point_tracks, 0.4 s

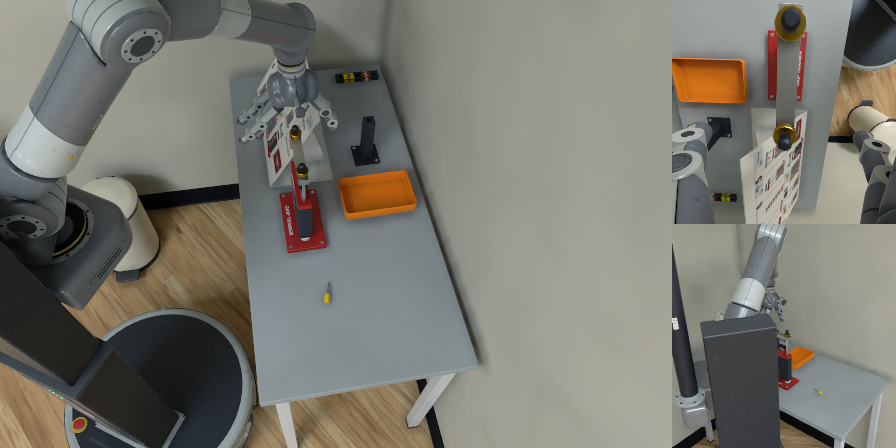R -95 -230 1231, -2 54 84, -99 13 -10, 152, tips 0 -91 176, 30 125 157, 0 88 179, -30 125 157. Base. Camera 1981, 3 -55 -84
0: (292.4, 88.2, 1.130)
1: (330.6, 122.6, 1.240)
2: (258.9, 130.4, 1.222)
3: (0.000, -0.091, 0.176)
4: (0.030, 0.125, 0.157)
5: (0.000, 0.088, 0.179)
6: (-0.030, 0.125, 0.157)
base: (0.000, 0.000, 0.000)

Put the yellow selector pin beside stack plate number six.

0: (297.4, 112.4, 1.067)
1: (331.0, 149.8, 1.171)
2: (267.8, 151.7, 1.164)
3: (0.000, -0.074, 0.175)
5: (0.000, 0.069, 0.178)
